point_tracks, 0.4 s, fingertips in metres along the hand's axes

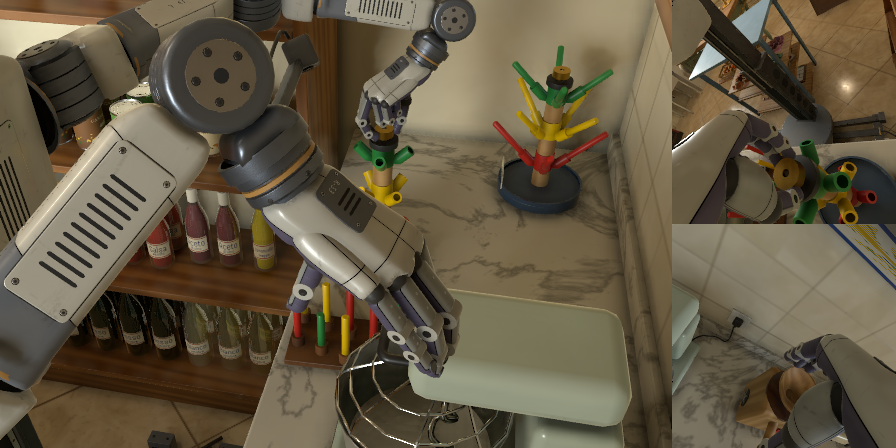R 25 73 566, 1 78 63, 93 22 -28, 96, tips 15 -12 123, 21 106 124, 4 106 125, -13 107 122, -28 104 102. L 85 -166 1274, 2 78 62, 95 -21 23, 27, tips 14 -26 124, 24 -68 125, 6 -67 125, -10 -43 56, -22 -42 51. Base. Camera 969, -1 -78 -63
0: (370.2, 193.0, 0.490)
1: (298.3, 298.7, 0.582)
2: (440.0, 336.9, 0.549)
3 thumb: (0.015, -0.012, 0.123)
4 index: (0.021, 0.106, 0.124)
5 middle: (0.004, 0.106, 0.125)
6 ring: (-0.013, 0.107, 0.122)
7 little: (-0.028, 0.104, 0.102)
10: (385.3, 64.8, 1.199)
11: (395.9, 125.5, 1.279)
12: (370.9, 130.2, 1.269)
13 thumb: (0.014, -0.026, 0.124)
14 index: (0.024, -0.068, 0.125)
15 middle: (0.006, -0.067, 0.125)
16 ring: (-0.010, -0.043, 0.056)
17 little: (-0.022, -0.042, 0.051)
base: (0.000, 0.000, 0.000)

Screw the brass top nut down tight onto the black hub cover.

0: (370.3, 193.6, 0.490)
1: (298.3, 299.2, 0.582)
2: (440.1, 337.5, 0.549)
10: (385.3, 65.2, 1.199)
11: (394.9, 123.2, 1.286)
12: (371.3, 133.0, 1.262)
13 thumb: (0.014, -0.022, 0.124)
14 index: (0.024, -0.072, 0.125)
15 middle: (0.006, -0.071, 0.126)
17 little: (-0.022, -0.042, 0.050)
